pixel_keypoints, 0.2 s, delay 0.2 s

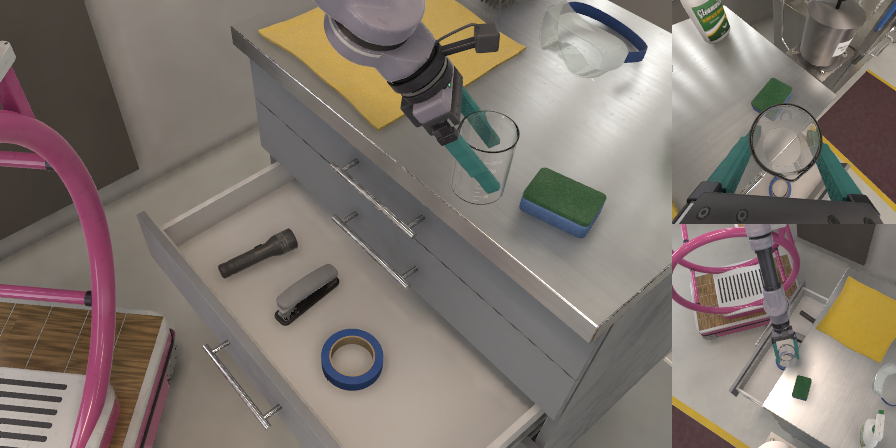R 188 -79 841, 62 57 54, -16 76 -63, 69. Camera 1582, -1 -64 -77

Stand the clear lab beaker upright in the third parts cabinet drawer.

R549371469611436465601514466
